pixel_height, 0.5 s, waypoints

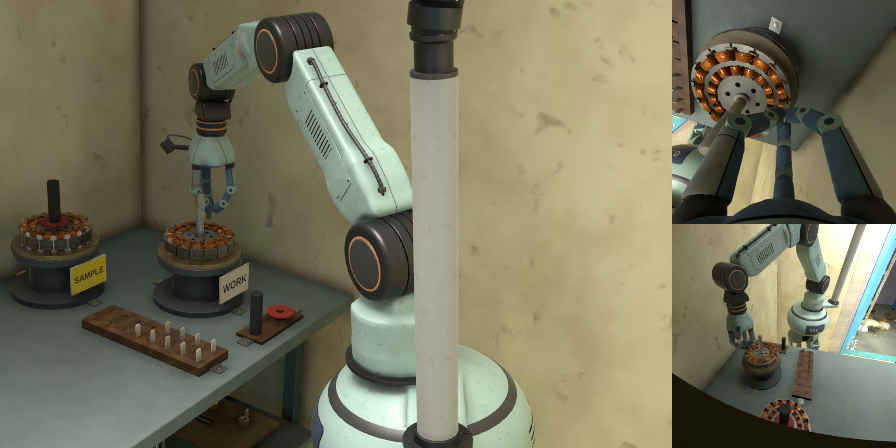R -209 627 1654, 1 100 -2, 62 1 79, 2, tips 0 -7 146, 6 5 144, -11 6 147. Base. Camera 806, 3 37 93, 100 -7 0

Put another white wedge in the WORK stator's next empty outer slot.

R210209167499501499498t500507496i493492495m500500500
